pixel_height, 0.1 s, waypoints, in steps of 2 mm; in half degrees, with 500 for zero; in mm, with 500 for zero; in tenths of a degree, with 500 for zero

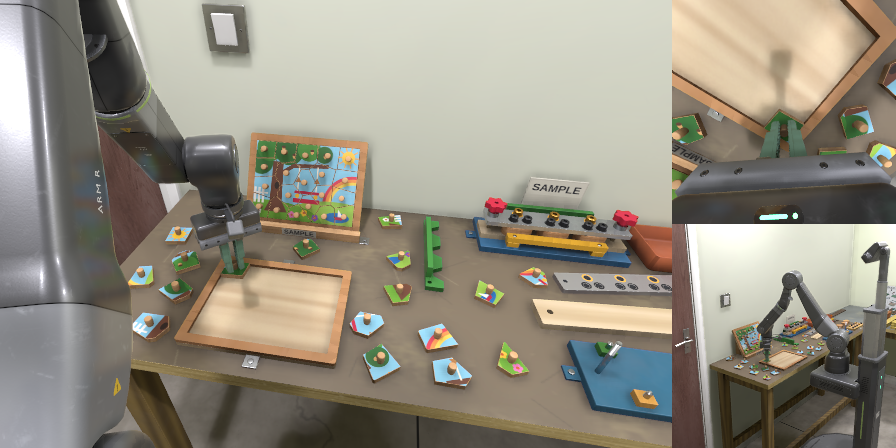R -187 500 536, 0 100 0, -85 0 -52, 11. Base. Camera 1331, 1 60 80, 100 -2 0

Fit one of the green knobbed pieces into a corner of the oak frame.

R234263415500500500512 B500500500
